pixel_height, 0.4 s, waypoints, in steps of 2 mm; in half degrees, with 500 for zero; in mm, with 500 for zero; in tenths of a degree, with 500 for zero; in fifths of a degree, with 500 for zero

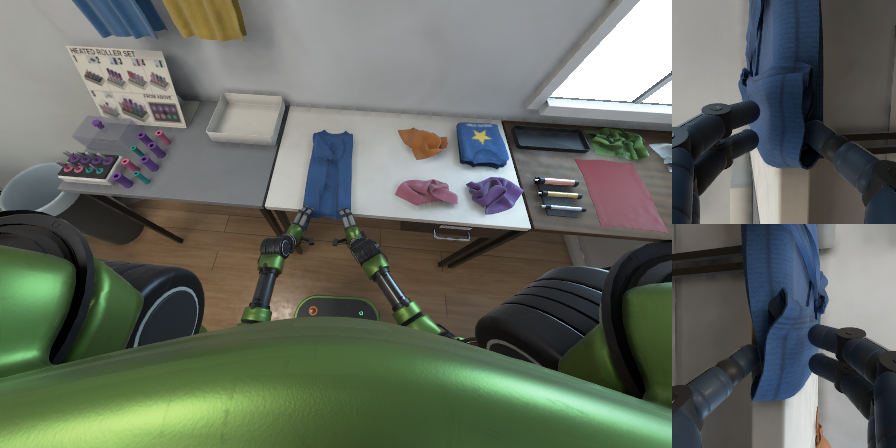R 30 818 402, -32 21 92, -7 -98 20, 33, tips 0 -25 146, 12 25 147, -12 25 147. L -111 819 409, 41 22 89, -9 98 -20, 30, tips 0 22 145, 12 -25 147, -12 -25 147. Base. Head 3 66. Camera 1600, 0 91 41, 100 0 0

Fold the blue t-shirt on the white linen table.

R342214391500500500484t500509500i500492500m500492500 L308213390500500500485t500492500i500508500m500508500 B500500500
